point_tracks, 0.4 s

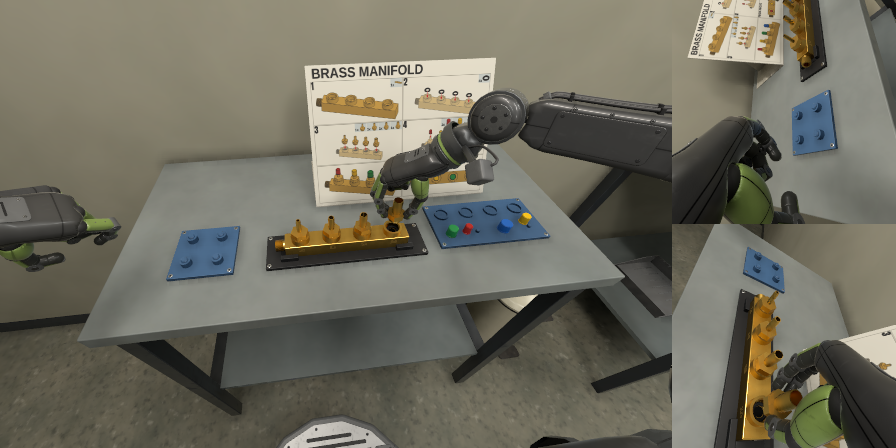R 113 -25 526, 0 68 73, -96 -21 19, 25, tips 15 26 124, 24 66 125, 6 65 126, -10 42 56, -22 42 51. L -368 39 405, -23 41 88, -80 44 -41, 22, tips 17 -21 106, 17 -73 107, 6 -43 74, -10 -40 66, -21 -39 60. Base. Head -7 47. Camera 1346, 0 -68 -74
0: (406.8, 155.7, 0.438)
1: (406.5, 212.4, 0.522)
2: (382.9, 207.5, 0.531)
3: (0.015, 0.026, 0.124)
4: (0.024, 0.066, 0.125)
5: (0.006, 0.065, 0.126)
6: (-0.010, 0.042, 0.056)
7: (-0.022, 0.042, 0.051)
10: (18.9, 213.4, 0.299)
11: (65.5, 256.8, 0.396)
12: (99.0, 243.0, 0.413)
13: (0.017, -0.021, 0.106)
14: (0.017, -0.073, 0.107)
15: (0.006, -0.043, 0.074)
16: (-0.010, -0.040, 0.066)
17: (-0.021, -0.039, 0.060)
base: (0.000, 0.000, 0.000)
head: (-0.122, 0.826)

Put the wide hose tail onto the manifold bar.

0: (405.0, 164.3, 0.451)
1: (401.1, 217.6, 0.536)
2: (385.6, 214.3, 0.542)
3: (0.016, 0.043, 0.119)
4: (0.023, 0.058, 0.123)
5: (0.006, 0.056, 0.122)
10: (18.8, 213.4, 0.299)
11: (65.3, 256.8, 0.396)
12: (98.9, 243.0, 0.414)
head: (-0.123, 0.825)
